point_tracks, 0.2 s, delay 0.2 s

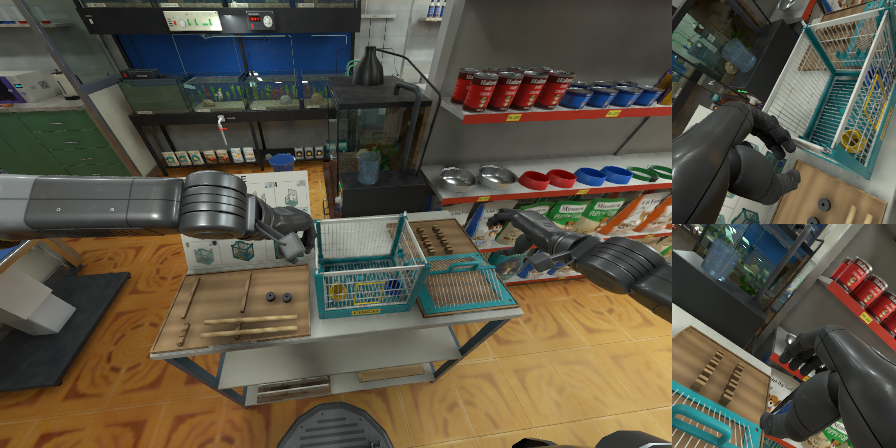R 417 33 577, -5 33 94, -11 -94 32, 60, tips 15 9 124, 21 84 126, 4 84 126, -12 84 122, -28 87 109. L -77 60 468, 0 70 71, -54 60 -59, 18, tips 15 -30 124, 24 -64 125, 7 -63 125, -10 -40 66, -21 -39 59. Base. Head -5 43. Camera 628, 0 -73 -68
0: (539.6, 219.9, 0.464)
1: (502.5, 251.1, 0.564)
2: (491.9, 221.2, 0.590)
3: (0.015, 0.009, 0.124)
4: (0.021, 0.084, 0.126)
5: (0.004, 0.084, 0.126)
6: (-0.012, 0.084, 0.122)
7: (-0.028, 0.087, 0.109)
10: (290.0, 208.8, 0.382)
11: (292.1, 258.0, 0.456)
12: (303.8, 245.8, 0.479)
13: (0.015, -0.030, 0.124)
14: (0.024, -0.064, 0.125)
15: (0.007, -0.063, 0.125)
16: (-0.010, -0.040, 0.066)
17: (-0.021, -0.039, 0.059)
base: (0.000, 0.000, 0.000)
head: (-0.086, 0.751)

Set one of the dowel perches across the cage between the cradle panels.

0: (539.6, 219.9, 0.464)
1: (502.5, 251.0, 0.564)
2: (492.0, 221.2, 0.590)
3: (0.015, 0.010, 0.124)
4: (0.021, 0.085, 0.126)
5: (0.004, 0.085, 0.126)
6: (-0.012, 0.085, 0.122)
7: (-0.027, 0.087, 0.109)
10: (263.0, 216.5, 0.375)
11: (274.5, 261.3, 0.457)
12: (282.4, 246.1, 0.480)
13: (0.015, -0.031, 0.124)
14: (0.024, -0.063, 0.125)
head: (-0.085, 0.749)
